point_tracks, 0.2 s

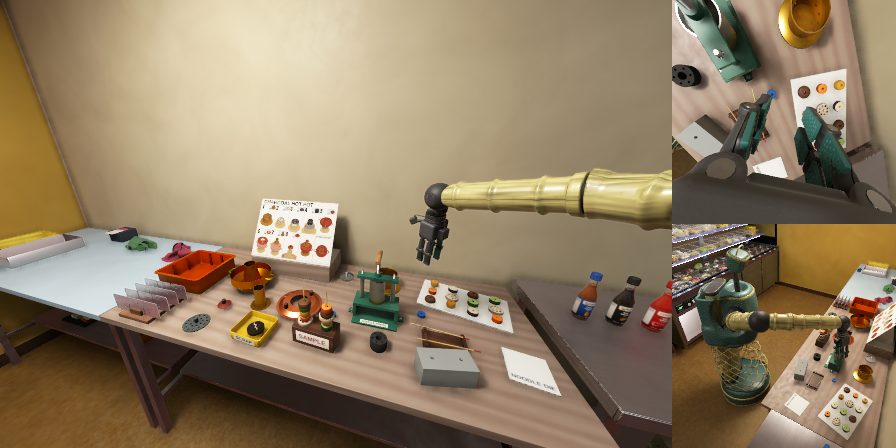R 339 115 820, 6 87 49, 84 -31 45, 42. Base. Camera 1451, 0 -95 -32
0: (432.6, 226.0, 0.761)
1: (421.9, 257.6, 0.806)
2: (432.9, 251.3, 0.834)
base: (0.000, 0.000, 0.000)

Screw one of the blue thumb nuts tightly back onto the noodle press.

0: (431.6, 238.6, 0.782)
1: (423.1, 270.3, 0.817)
2: (430.6, 262.4, 0.856)
